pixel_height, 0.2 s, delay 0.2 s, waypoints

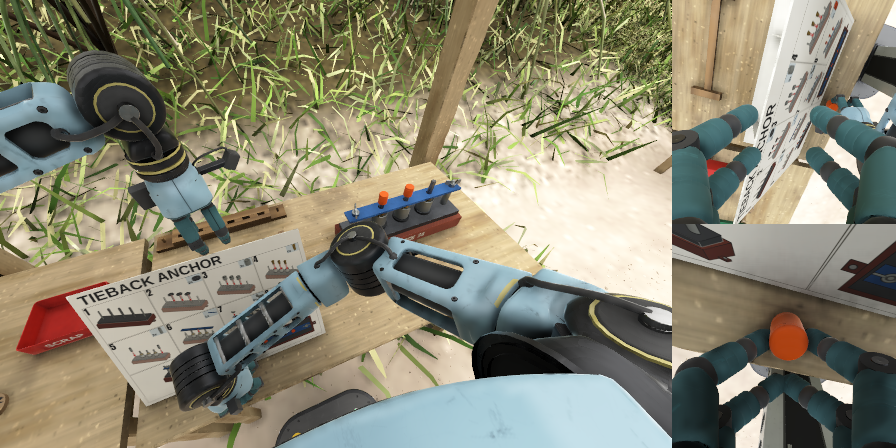R -204 647 63, 0 100 1, 80 -1 60, 18, tips 19 -14 131, 19 20 132, -19 5 127, -19 -6 127. L -215 327 252, 0 100 0, 61 0 -79, 37, tips 18 26 131, 19 -27 131, -19 -26 131, -19 26 131. Base. Camera 676, 0 77 64, 100 0 0

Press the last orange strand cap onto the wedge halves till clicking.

R233379119499499500485t500520491i500468484m500483490r500517490 L207231349500500500501t500500500i500500500m500500500r500500500 B500500500
